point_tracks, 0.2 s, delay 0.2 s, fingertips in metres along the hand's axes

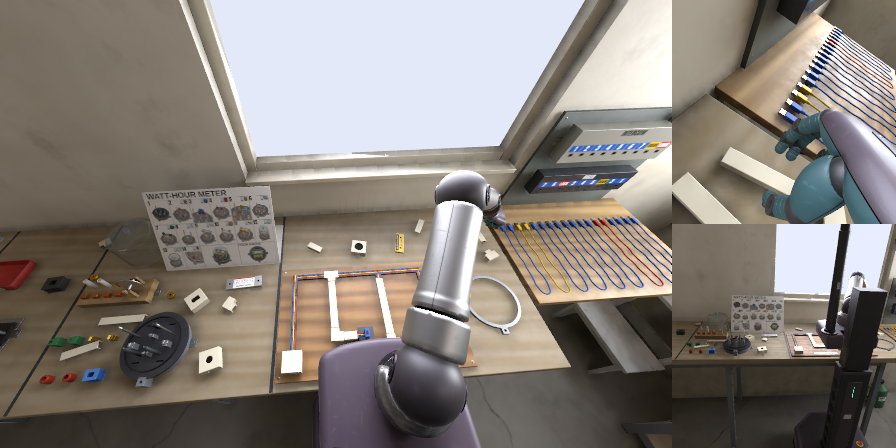R 579 -6 974, -3 49 87, 98 -13 11, 42, tips 15 18 124, 24 75 126, 6 76 125, -10 40 67, -21 39 60. Base. Head -4 51. Camera 1674, 0 -63 -77
0: (498.2, 205.0, 0.870)
1: (472.6, 222.7, 0.971)
2: (486.9, 220.6, 0.978)
3 thumb: (0.015, 0.018, 0.124)
4 index: (0.024, 0.075, 0.126)
5 middle: (0.006, 0.076, 0.125)
6 ring: (-0.010, 0.040, 0.067)
7 little: (-0.021, 0.039, 0.060)
base: (0.000, 0.000, 0.000)
head: (-0.070, 0.884)

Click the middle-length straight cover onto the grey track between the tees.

0: (496.6, 209.0, 0.895)
1: (471.6, 225.3, 0.997)
2: (485.5, 223.3, 1.004)
5 middle: (0.006, 0.075, 0.125)
6 ring: (-0.010, 0.040, 0.066)
